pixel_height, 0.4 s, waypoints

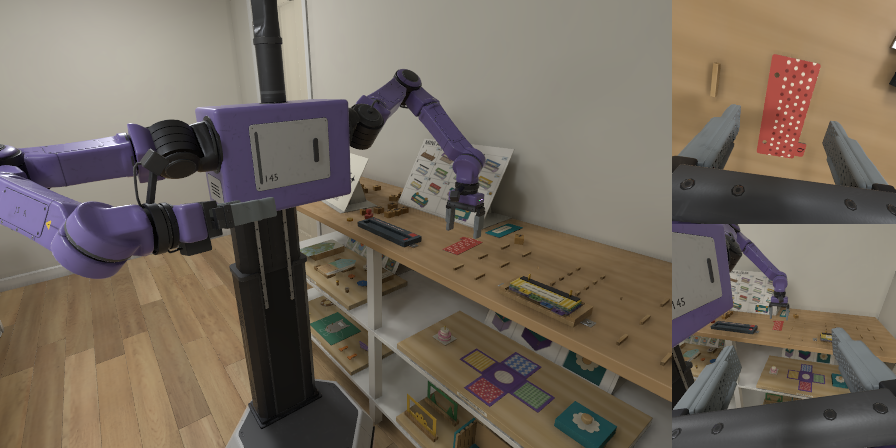R -144 178 558, 72 7 69, 68 -23 -69, 94. L 379 445 1083, -1 100 -1, -63 0 77, 86. Base. Camera 505, -2 35 94, 100 5 0

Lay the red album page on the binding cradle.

R249208327 L462230057501502499500 B500500500
